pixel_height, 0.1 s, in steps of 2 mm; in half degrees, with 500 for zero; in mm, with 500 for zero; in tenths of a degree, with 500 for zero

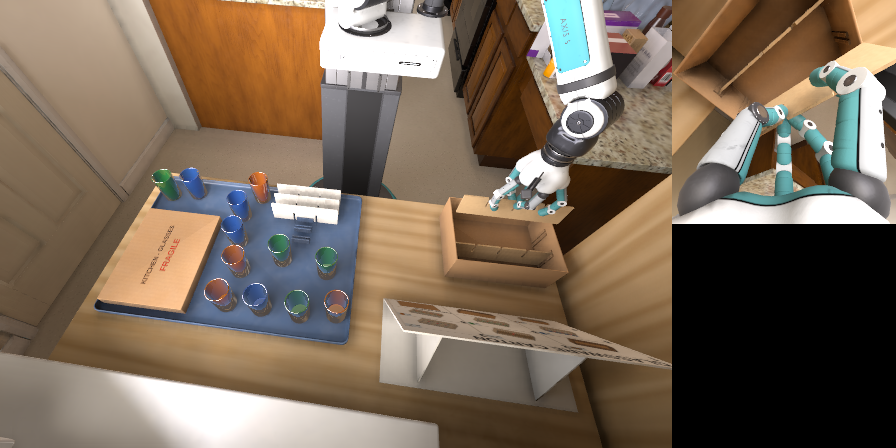R 450 575 457, 1 100 1, 13 -1 99, 4, tips 0 -5 146, 55 -18 147, 7 10 145, -7 10 145, -54 -18 147. Base. Camera 1552, 1 83 56, 100 -2 0

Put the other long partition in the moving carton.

R516202488500499499496t500508495i499500500m497495497r503495497l500500500 B500500500
